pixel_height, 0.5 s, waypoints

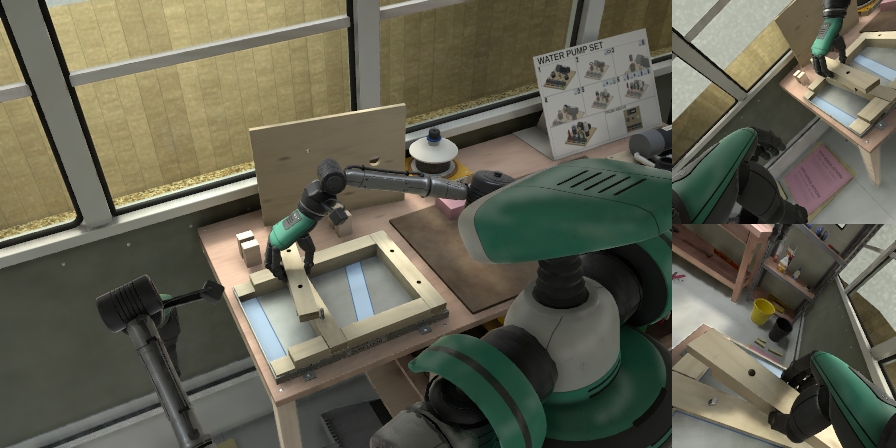R -133 836 943, 4 100 -4, -95 2 -30, 32, tips 15 22 124, 21 69 126, 4 69 125, -12 68 122, -27 67 109. L -298 728 649, 1 100 -3, 26 -4 -97, 80, tips 15 1 125, 21 -94 125, 4 -94 126, -13 -95 121, -28 -95 107. Base. Camera 950, -3 60 80, 100 6 0

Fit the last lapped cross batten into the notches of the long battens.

R259304083500483500485t500531490i499483495m501493498r500496499l500498500 L172349222500500500501t500501500i500500500m500500500l500499500 B500500500
